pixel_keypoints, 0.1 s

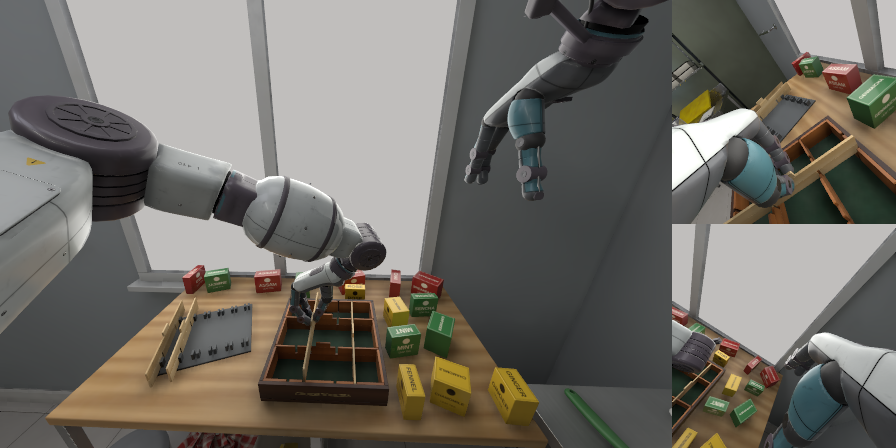R 270 -72 371, 0 94 34, 4 -34 94, 119, tips 21 -14 152, 30 130 154, 6 130 155. L -65 242 599, -6 95 32, 99 9 -7, 0, tips 22 -46 153, 29 -66 154, 6 -65 154. Base. Head 2 20. Camera 1444, 0 -94 -34

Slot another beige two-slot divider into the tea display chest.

R680312502t500500500 L476577498479635500471634500t501487496i500508497m500505498 B500500500
